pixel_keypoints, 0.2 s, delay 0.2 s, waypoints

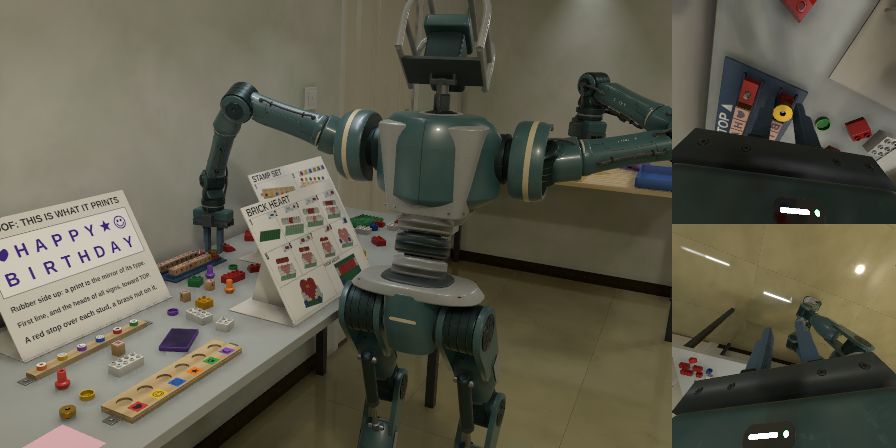R 646 -152 1676, -3 96 28, 6 28 -96, 31. L -364 73 1907, -3 96 26, 95 11 -28, 27. Base. Camera 633, 2 -96 -27

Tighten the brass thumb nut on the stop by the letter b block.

R750344500 L378478498380539493377533503 B499500500
